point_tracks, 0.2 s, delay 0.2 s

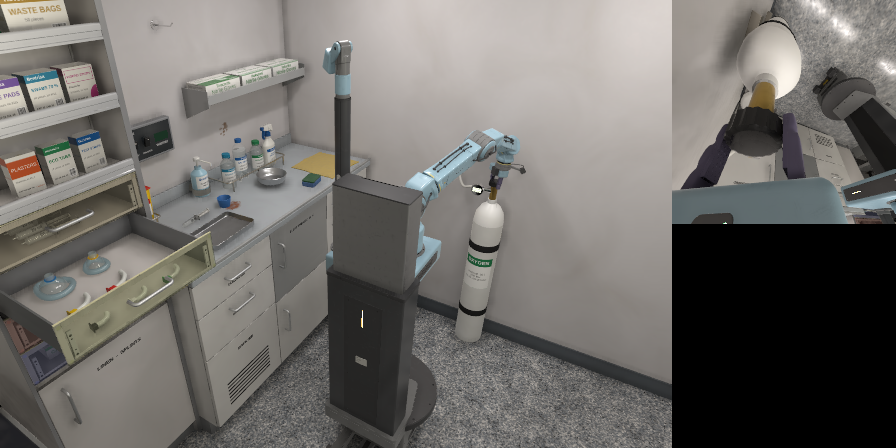R 739 -172 2098, -6 87 49, 17 49 -85, 55. Base. Camera 1840, -1 -87 -50
0: (503.1, 160.7, 2.040)
1: (493.0, 181.9, 2.130)
2: (500.7, 188.8, 2.066)
base: (0.000, 0.000, 0.000)

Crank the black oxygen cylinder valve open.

0: (503.2, 160.7, 2.040)
1: (493.7, 182.4, 2.126)
2: (500.1, 188.2, 2.072)
